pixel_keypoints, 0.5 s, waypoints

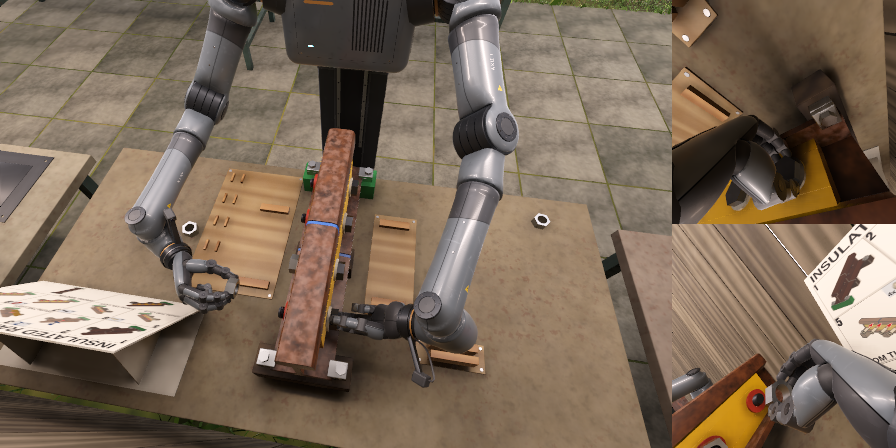R -225 131 699, 98 20 1, -14 71 -69, 30, tips 17 22 123, 25 68 124, 6 68 124, -14 43 56. L 3 194 681, -99 -13 9, -5 -28 -96, 31, tips 16 -21 123, 25 -68 124, 6 -68 125, -13 -42 57. Base. Camera 795, 0 -51 -86

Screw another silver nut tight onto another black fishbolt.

R354610503413612483407634494t504531490i499484495m500485494r500500500 L560656500500642510501643490t504468490i499515495m500518493r500500500 B500500500
